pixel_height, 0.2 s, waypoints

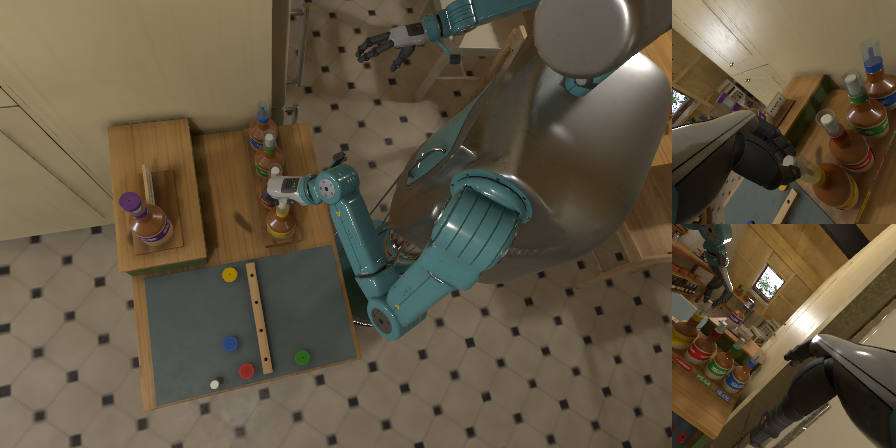R 242 862 721, -47 88 -11, -86 -48 -19, 96, tips 15 -12 123, 21 106 124, 4 106 125. L 13 940 359, -1 100 1, 99 2 -16, 13, tips 15 -30 125, 24 -58 126, 6 -60 125. Base. Camera 1194, 14 94 30, 99 -15 0

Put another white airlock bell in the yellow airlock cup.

R377061332t500500500i500500500m500500500 L282200247500500500487t501490498i499505499m500505498
